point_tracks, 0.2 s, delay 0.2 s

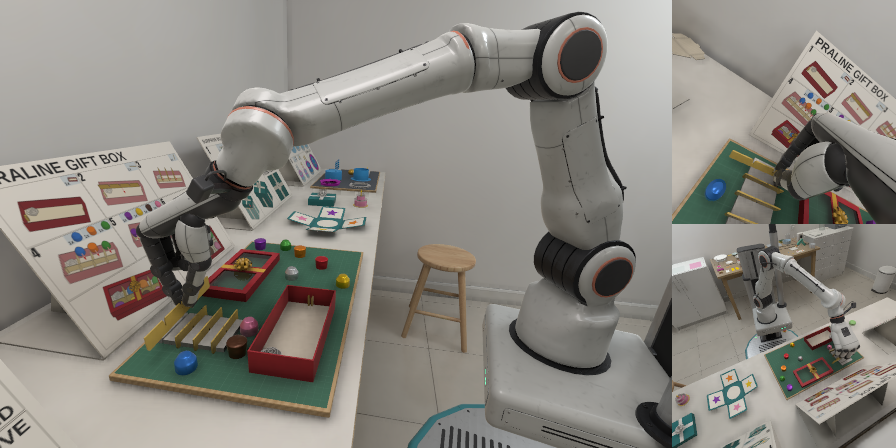R -240 112 527, -4 94 33, -96 -13 24, 0, tips 21 59 176, 24 74 178, 9 61 93, -13 58 83, -30 57 75. Base. Camera 358, 3 -94 -33
0: (174.4, 222.1, 0.487)
1: (188.7, 294.9, 0.524)
2: (178.0, 292.6, 0.529)
3: (0.021, 0.059, 0.176)
4: (0.024, 0.074, 0.178)
5: (0.009, 0.061, 0.093)
6: (-0.013, 0.058, 0.083)
7: (-0.030, 0.057, 0.075)
base: (0.000, 0.000, 0.000)

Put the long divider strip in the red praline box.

0: (230.4, 212.1, 0.478)
1: (237.6, 286.9, 0.515)
2: (226.0, 284.2, 0.519)
3: (0.025, 0.093, 0.160)
4: (0.030, 0.040, 0.160)
5: (0.009, 0.062, 0.090)
6: (-0.015, 0.060, 0.081)
7: (-0.030, 0.059, 0.073)
